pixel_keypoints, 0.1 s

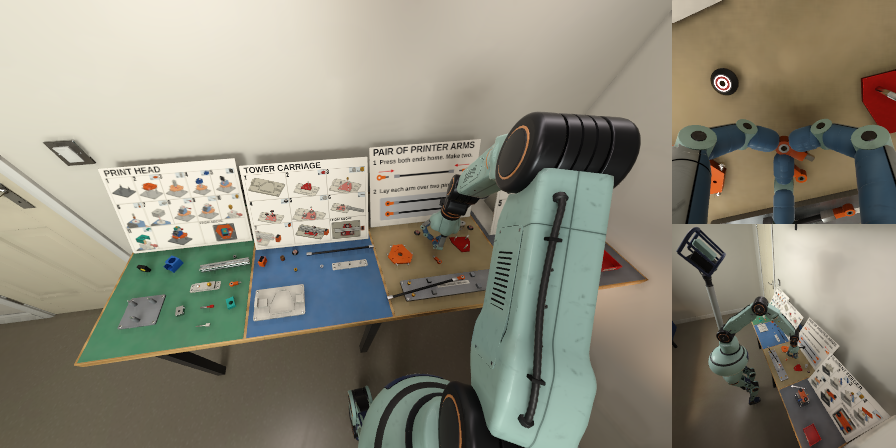R 358 63 819, 0 64 77, 75 51 -42, 11, tips 0 -14 132, 12 7 132, -12 7 132. Base. Head -8 50. Camera 696, 0 -64 -77

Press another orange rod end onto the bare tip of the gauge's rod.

R603499451587530453593534460t500500500i498499499m502499499 B500500500 E501500
